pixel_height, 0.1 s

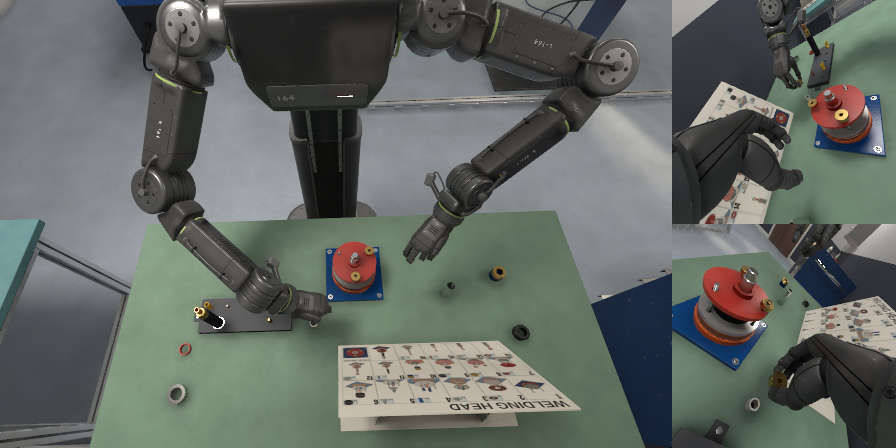R -72 824 196, -1 100 -1, 100 1 -5, 17, tips 13 23 104, 20 53 106, 5 53 105, -9 36 47, -18 35 43. L 174 734 312, 0 100 0, 69 0 72, 37, tips 13 -15 104, 20 -64 106, 5 -64 105, -9 -34 55, -18 -33 50. Base. Camera 936, -2 89 46, 100 2 0

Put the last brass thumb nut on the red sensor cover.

R320289129501451499486t502516495i498490497m500494498r500500500l501499501 L416248203500500500499t500500500i500500499m500500500r500500500l500500500 B500500500
